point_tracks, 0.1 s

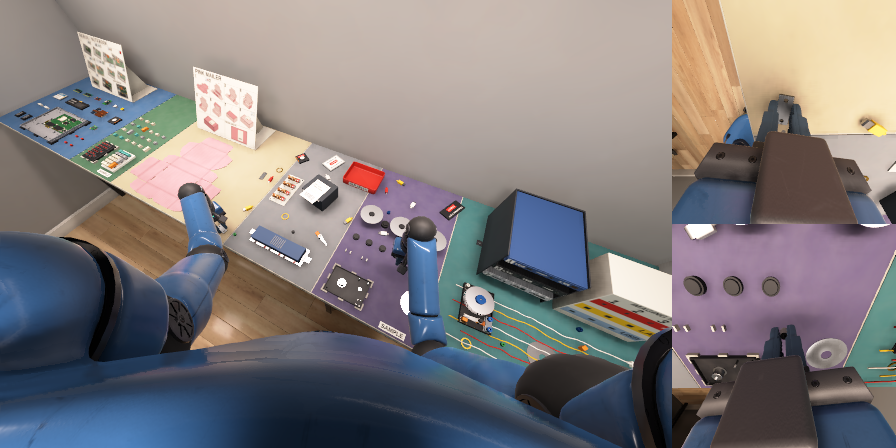R 232 134 799, 0 53 85, 96 24 -15, 10. L -484 16 941, 0 52 85, 64 -65 40, 19. Base. Camera 821, 0 -53 -85
0: (409.2, 245.6, 0.697)
1: (395.7, 259.4, 0.801)
2: (404.2, 261.7, 0.797)
10: (205.9, 210.5, 0.839)
11: (223.8, 223.7, 0.949)
12: (215.9, 229.9, 0.933)
base: (0.000, 0.000, 0.000)

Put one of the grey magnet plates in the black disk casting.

0: (393.5, 249.8, 0.690)
1: (382.1, 263.3, 0.793)
2: (389.6, 265.3, 0.790)
10: (205.9, 210.5, 0.839)
11: (223.0, 224.4, 0.947)
12: (216.8, 229.2, 0.935)
